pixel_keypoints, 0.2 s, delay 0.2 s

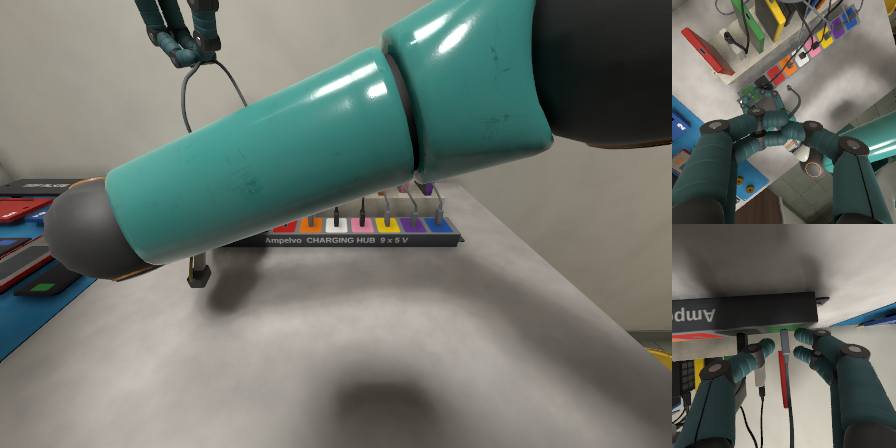R -181 -12 398, -11 -6 99, -99 1 -11, 20, tips 0 -19 145, 12 19 146, -12 18 147. L -147 -180 258, 26 80 54, 76 17 -62, 0, tips 0 6 130, 12 -4 131, -12 -3 131. Base. Head 0 33. Camera 257, 0 -84 -54

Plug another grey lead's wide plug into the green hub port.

R356492433407487455379487453t500500500i500503502m500501499 L290087502t500493495i500506496m500506496 B500500500 E500500
